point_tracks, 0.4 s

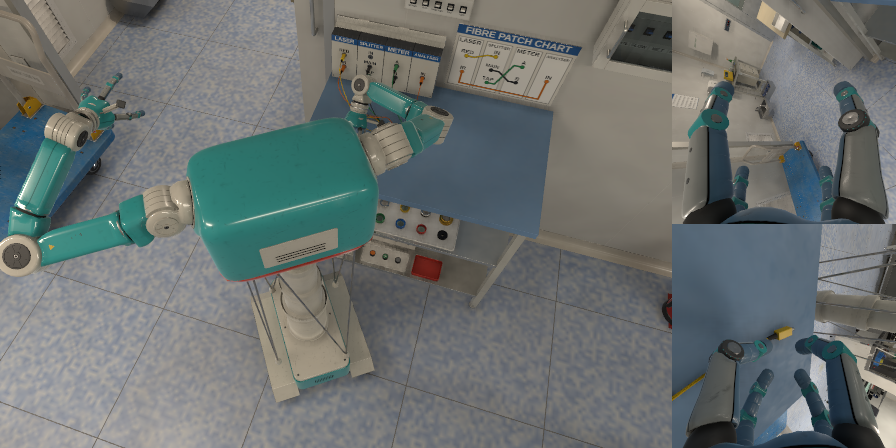R 46 -263 1660, -23 91 36, -85 -1 -52, 38, tips 0 -26 123, 26 0 123, 0 26 123, -26 0 123. L -582 -320 1262, 11 -53 84, 91 38 12, 126, tips 0 73 123, 73 0 123, 0 -73 123, -73 0 123. Base. Camera 1364, -1 -49 -87
0: (356.9, 112.5, 1.617)
1: (355.4, 147.6, 1.675)
2: (341.3, 146.1, 1.645)
3: (0.000, -0.026, 0.123)
4: (0.026, 0.000, 0.123)
5: (0.000, 0.026, 0.123)
6: (-0.026, 0.000, 0.123)
10: (88.7, 116.8, 1.161)
11: (140.2, 112.5, 1.271)
12: (86.2, 89.3, 1.252)
13: (0.000, 0.073, 0.123)
14: (0.073, 0.000, 0.123)
15: (0.000, -0.073, 0.123)
16: (-0.073, 0.000, 0.123)
base: (0.000, 0.000, 0.000)

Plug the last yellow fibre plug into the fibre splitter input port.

0: (357.8, 121.5, 1.614)
1: (355.4, 156.2, 1.672)
2: (341.1, 154.3, 1.643)
4: (0.025, 0.000, 0.123)
10: (88.7, 116.8, 1.161)
11: (140.3, 112.5, 1.271)
12: (86.2, 89.3, 1.252)
